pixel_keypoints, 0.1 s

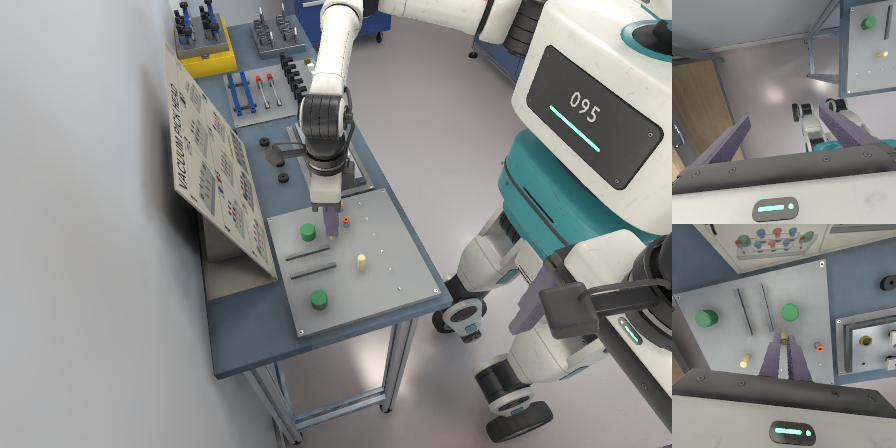R -7 4 784, 4 62 78, 5 -78 62, 13. L 219 157 380, 4 62 78, -30 -74 60, 128. Base. Camera 653, -4 -62 -78

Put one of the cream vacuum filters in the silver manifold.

R492431486495504490496488486 L795670501 B500500500
